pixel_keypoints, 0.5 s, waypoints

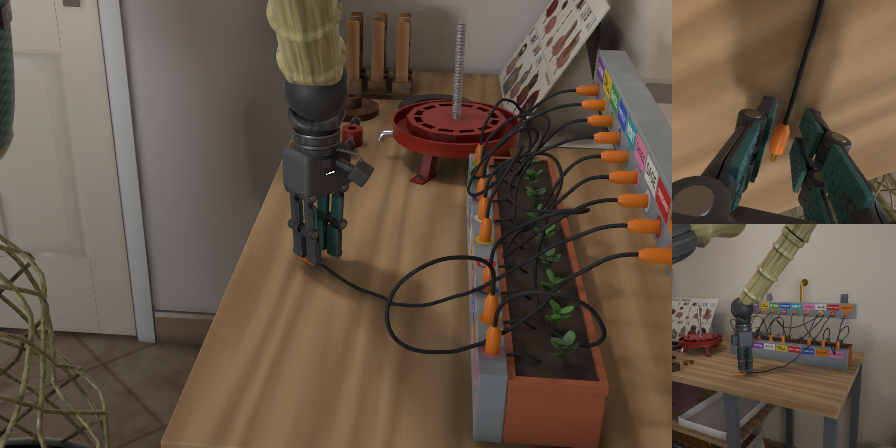R -26 28 1300, 0 90 44, -76 29 -58, 24. Base. Camera 642, 0 -89 -45

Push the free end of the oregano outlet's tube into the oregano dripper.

R479431508493540507469554507 B500500500
